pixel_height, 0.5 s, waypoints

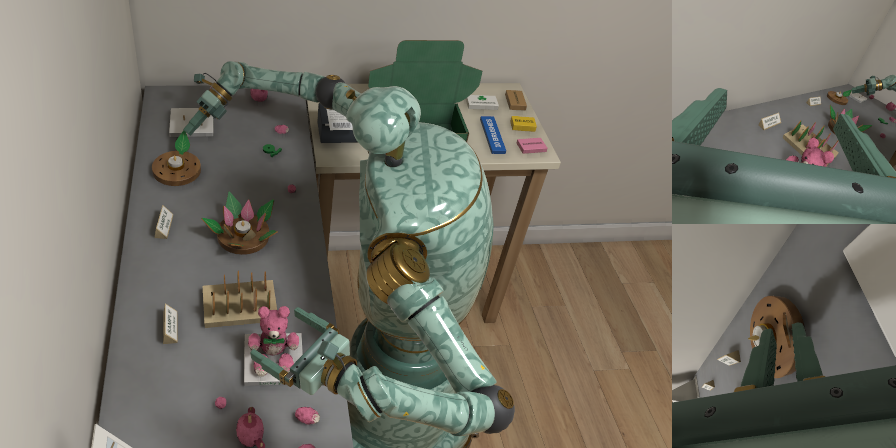R -339 1292 1717, -61 58 -53, 5 71 71, 18. L -31 1072 821, -79 8 61, 61 -5 79, 110. Base. Camera 1363, 5 69 72, 100 -7 0

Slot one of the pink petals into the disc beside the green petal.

R197128125519476506500 L279334291500500500500 B500500500
